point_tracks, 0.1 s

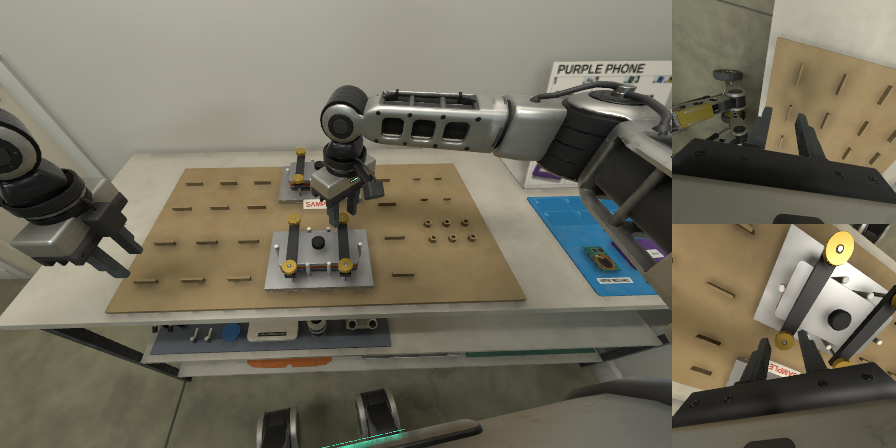R 14 -19 515, 0 64 77, -74 51 -43, 39. L -332 56 399, 0 64 77, -3 -77 64, 33. Base. Head -10 50. Camera 474, 0 -64 -77
0: (343.4, 165.4, 0.423)
1: (352.3, 206.5, 0.527)
2: (331.2, 221.0, 0.502)
10: (61.8, 205.7, 0.306)
11: (132.8, 244.4, 0.416)
12: (115.8, 273.4, 0.382)
base: (0.000, 0.000, 0.000)
head: (-0.169, 0.871)

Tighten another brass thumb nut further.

0: (343.4, 167.3, 0.426)
1: (350.7, 206.9, 0.532)
2: (332.7, 223.3, 0.503)
10: (61.8, 205.6, 0.306)
11: (132.9, 244.3, 0.416)
12: (115.8, 273.4, 0.382)
